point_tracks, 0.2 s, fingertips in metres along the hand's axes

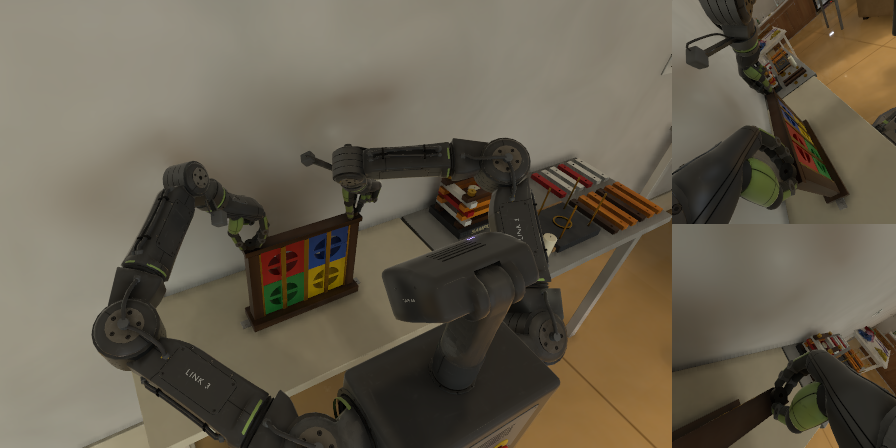R 42 -35 1101, -6 75 66, 41 -58 70, 17, tips 14 30 124, 24 63 125, 6 61 125, -10 42 56, -22 42 51. L -191 41 996, -5 75 66, -83 33 -44, 17, tips 16 -30 124, 24 -62 125, 6 -63 125, -10 -43 56, -22 -42 51. Base. Camera 1736, 5 -75 -66
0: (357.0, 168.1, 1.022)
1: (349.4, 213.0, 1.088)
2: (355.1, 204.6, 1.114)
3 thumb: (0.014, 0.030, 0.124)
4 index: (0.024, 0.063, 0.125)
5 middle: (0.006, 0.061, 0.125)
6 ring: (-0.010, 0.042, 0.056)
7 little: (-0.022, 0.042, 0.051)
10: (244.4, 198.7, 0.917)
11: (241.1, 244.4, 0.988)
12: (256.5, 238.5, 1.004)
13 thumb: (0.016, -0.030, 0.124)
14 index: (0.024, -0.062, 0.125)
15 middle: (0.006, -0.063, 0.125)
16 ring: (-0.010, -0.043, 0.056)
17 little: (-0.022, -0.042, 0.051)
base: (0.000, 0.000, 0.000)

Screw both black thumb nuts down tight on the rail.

0: (355.9, 168.0, 1.023)
1: (348.1, 210.2, 1.097)
2: (354.7, 206.9, 1.108)
3 thumb: (0.018, 0.047, 0.119)
4 index: (0.023, 0.056, 0.123)
5 middle: (0.006, 0.054, 0.122)
6 ring: (-0.010, 0.041, 0.057)
10: (243.4, 198.4, 0.918)
11: (242.8, 241.4, 0.995)
12: (253.0, 240.8, 0.998)
13 thumb: (0.015, -0.045, 0.119)
14 index: (0.023, -0.052, 0.122)
15 middle: (0.006, -0.054, 0.122)
17 little: (-0.021, -0.041, 0.051)
